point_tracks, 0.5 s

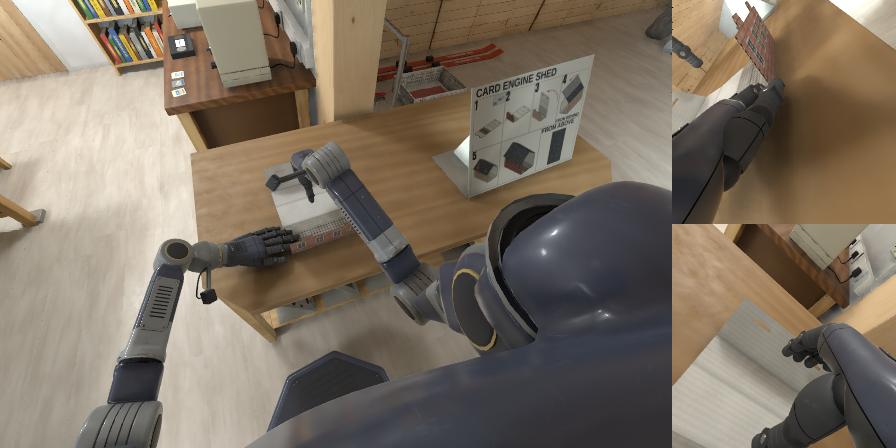R -85 -110 734, -5 43 90, -40 -83 37, 88, tips 15 -4 125, 21 99 126, 4 101 125, -12 101 122, -28 100 105. L -188 108 751, 24 40 89, -85 52 0, 30, tips 55 -104 74, 27 -143 97, 4 -154 101, -18 -144 97, -39 -123 85. Base. Camera 1448, 0 -54 -84
0: (300.1, 152.8, 0.625)
1: (310.7, 198.3, 0.714)
2: (296.1, 166.9, 0.754)
3: (0.015, -0.004, 0.125)
4: (0.021, 0.099, 0.126)
5: (0.004, 0.101, 0.125)
6: (-0.012, 0.101, 0.122)
7: (-0.028, 0.100, 0.105)
10: (243.1, 248.4, 0.645)
11: (258.9, 266.8, 0.751)
12: (274.4, 257.3, 0.751)
13: (0.055, -0.104, 0.074)
14: (0.027, -0.143, 0.097)
15: (0.004, -0.154, 0.101)
16: (-0.018, -0.144, 0.097)
17: (-0.039, -0.123, 0.085)
base: (0.000, 0.000, 0.000)

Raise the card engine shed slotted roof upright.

0: (282.4, 119.9, 0.659)
1: (297.1, 172.5, 0.713)
2: (286.4, 151.1, 0.784)
3: (0.015, -0.006, 0.124)
4: (0.021, 0.100, 0.126)
5: (0.004, 0.099, 0.125)
6: (-0.012, 0.100, 0.121)
10: (246.6, 249.5, 0.658)
11: (260.9, 268.4, 0.761)
12: (272.0, 262.0, 0.764)
14: (0.027, -0.135, 0.106)
15: (0.002, -0.133, 0.119)
16: (-0.018, -0.141, 0.100)
17: (-0.040, -0.122, 0.086)
